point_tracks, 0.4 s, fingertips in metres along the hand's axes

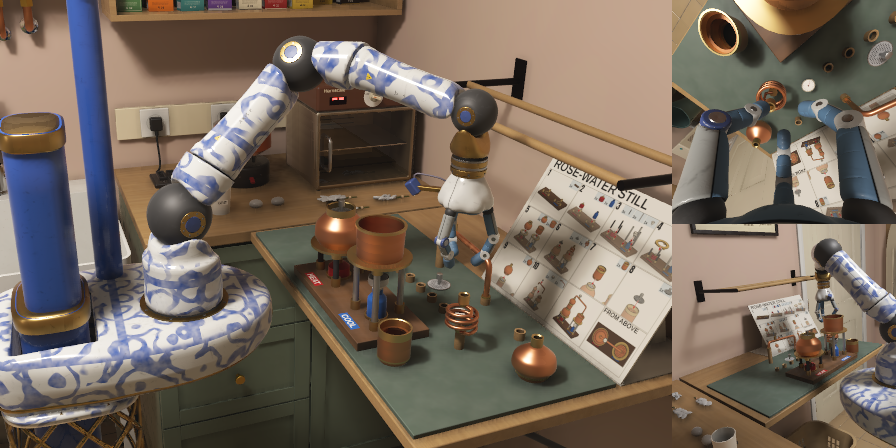R 214 54 1275, -3 92 38, 72 -25 65, 38, tips 0 -27 147, 23 14 147, -23 13 147. Base. Camera 708, 3 -92 -38
0: (465.5, 188.8, 1.229)
1: (448.6, 259.0, 1.256)
2: (469.1, 249.8, 1.293)
3 thumb: (0.000, -0.027, 0.147)
4 index: (0.023, 0.014, 0.147)
5 middle: (-0.023, 0.013, 0.147)
base: (0.000, 0.000, 0.000)

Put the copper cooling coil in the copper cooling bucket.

0: (471.4, 215.2, 1.218)
1: (454.8, 285.7, 1.244)
2: (475.0, 275.5, 1.282)
4 index: (0.024, 0.014, 0.147)
